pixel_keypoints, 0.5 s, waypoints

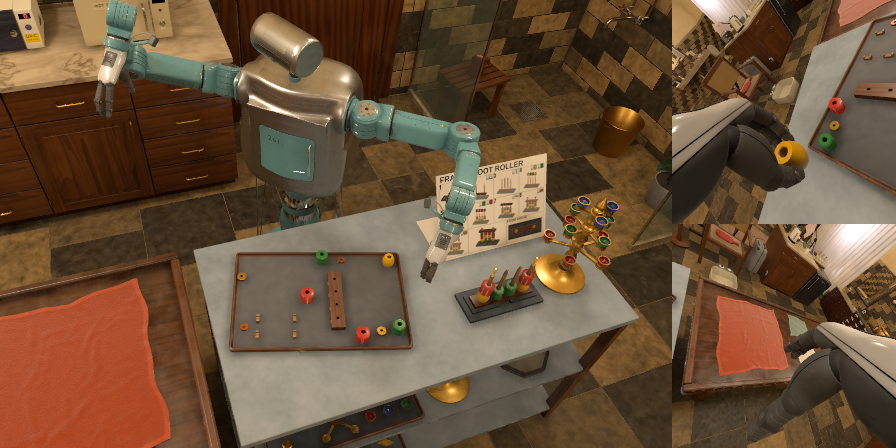R -591 -335 1533, -7 66 75, -35 69 -64, 96, tips 15 -12 123, 21 106 124, 4 106 125. L 264 132 1586, -7 66 75, 40 -67 63, 31, tips 15 -23 124, 24 -68 125, 6 -68 125. Base. Camera 2281, 7 -66 -75

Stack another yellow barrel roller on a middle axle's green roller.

R274258500 L668510519652543515657558521t502481495i498510497m500508497
